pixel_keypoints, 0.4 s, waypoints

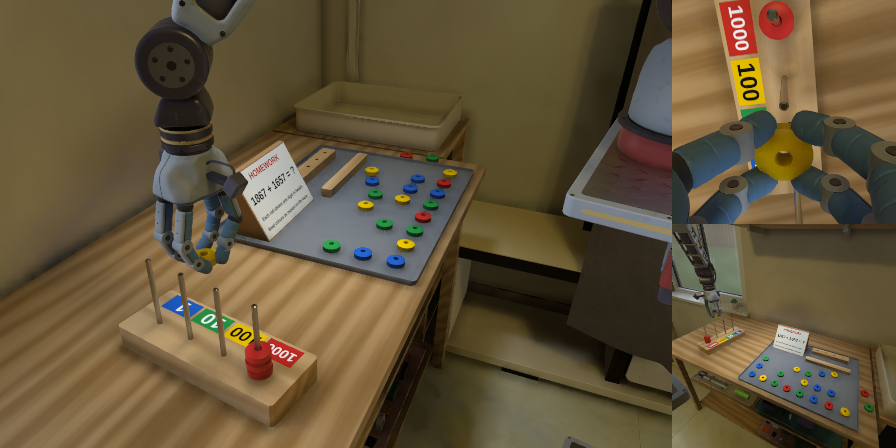R -173 39 707, 0 87 49, -61 39 -69, 8, tips 19 -11 146, 18 12 146, -18 12 146, -18 -12 146. Base. Camera 587, 1 -87 -49

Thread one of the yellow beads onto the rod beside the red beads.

R367453507383570502371581510t499509496i500484493m500486494r500517493
